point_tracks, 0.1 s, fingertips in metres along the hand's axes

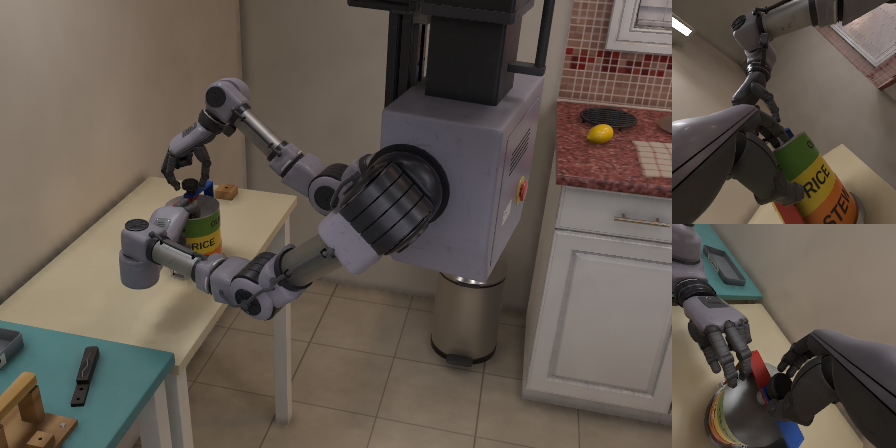R -332 -94 1674, -2 87 49, -98 8 -18, 40, tips 14 19 124, 23 74 125, 5 75 125, -11 41 62, -27 38 57. L -324 13 1645, 15 15 98, -14 98 -13, 61, tips 14 -9 125, 24 -85 126, 5 -85 125, -11 -40 66, -27 -37 60. Base. Camera 932, 2 -88 -48
0: (184.0, 132.0, 1.616)
1: (201.7, 180.5, 1.680)
2: (174.6, 182.4, 1.669)
3 thumb: (0.014, 0.019, 0.124)
4 index: (0.023, 0.074, 0.125)
5 middle: (0.005, 0.075, 0.125)
6 ring: (-0.011, 0.041, 0.062)
7 little: (-0.027, 0.038, 0.057)
10: (169.1, 220.4, 1.528)
11: (186.3, 246.9, 1.640)
12: (192.3, 211.2, 1.651)
13 thumb: (0.014, -0.009, 0.125)
14 index: (0.024, -0.085, 0.126)
15 middle: (0.005, -0.085, 0.125)
16 ring: (-0.011, -0.040, 0.066)
17 little: (-0.027, -0.037, 0.060)
base: (0.000, 0.000, 0.000)

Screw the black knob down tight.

0: (184.9, 131.5, 1.618)
1: (199.9, 178.1, 1.691)
2: (178.0, 184.5, 1.660)
3 thumb: (0.015, 0.023, 0.124)
4 index: (0.023, 0.071, 0.125)
5 middle: (0.005, 0.072, 0.125)
6 ring: (-0.012, 0.040, 0.066)
7 little: (-0.027, 0.038, 0.060)
10: (169.4, 221.1, 1.529)
11: (186.8, 247.1, 1.641)
12: (192.5, 213.0, 1.652)
13 thumb: (0.015, -0.009, 0.125)
14 index: (0.024, -0.084, 0.126)
15 middle: (0.005, -0.079, 0.125)
16 ring: (-0.011, -0.041, 0.065)
17 little: (-0.027, -0.037, 0.059)
